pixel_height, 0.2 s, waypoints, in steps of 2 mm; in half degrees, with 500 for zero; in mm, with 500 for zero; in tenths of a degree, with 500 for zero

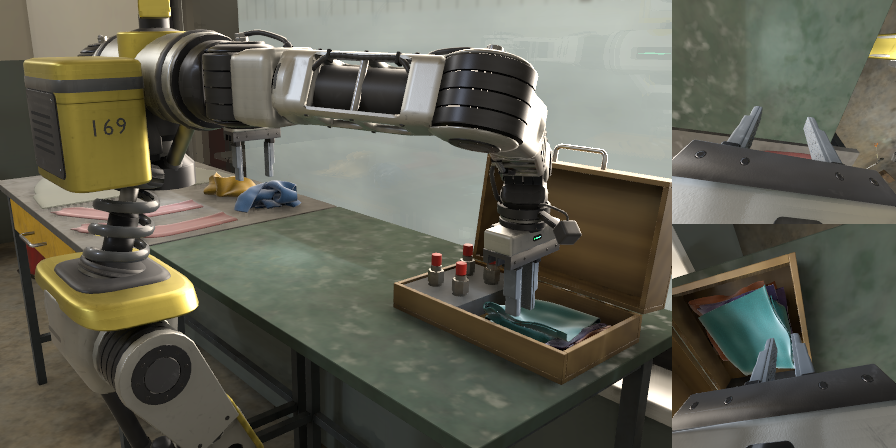R 261 371 853, 4 100 3, -79 5 -61, 21. L -178 276 1343, 0 100 0, -83 0 -56, 60. Base. Camera 1207, 0 28 96, 100 1 0

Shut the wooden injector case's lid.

R518287429498500503503 L253172466 B500500500
